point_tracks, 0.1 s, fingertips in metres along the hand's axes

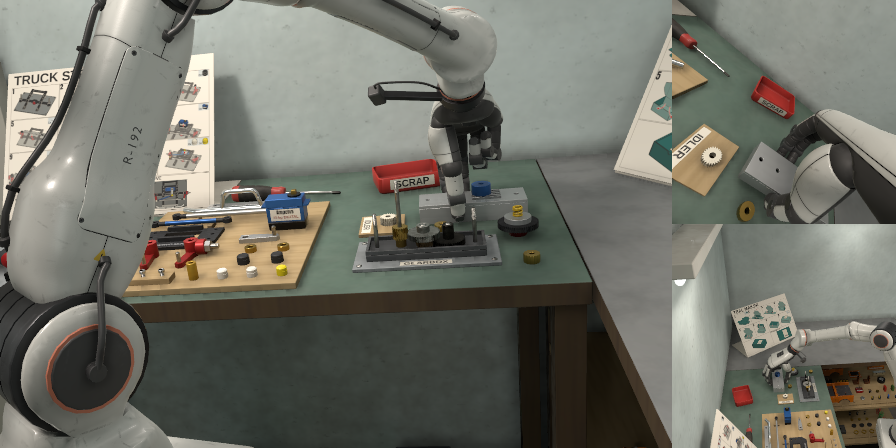R 190 -40 1140, 16 92 35, 13 -37 92, 57, tips 21 26 177, 34 104 178, 9 105 178, -14 61 79, -31 60 72. Base. Camera 400, -11 -93 -34
0: (448.3, 123.7, 1.098)
1: (456.6, 206.3, 1.105)
2: (455.3, 189.7, 1.176)
3 thumb: (0.021, 0.026, 0.177)
4 index: (0.034, 0.104, 0.178)
5 middle: (0.009, 0.105, 0.178)
6 ring: (-0.014, 0.061, 0.079)
7 little: (-0.031, 0.060, 0.072)
base: (0.000, 0.000, 0.000)

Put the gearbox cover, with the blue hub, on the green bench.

0: (448.1, 122.4, 1.097)
1: (456.6, 206.1, 1.100)
2: (455.1, 187.6, 1.179)
3 thumb: (0.021, 0.022, 0.177)
4 index: (0.034, 0.110, 0.178)
5 middle: (0.009, 0.110, 0.178)
6 ring: (-0.014, 0.060, 0.082)
7 little: (-0.031, 0.058, 0.075)
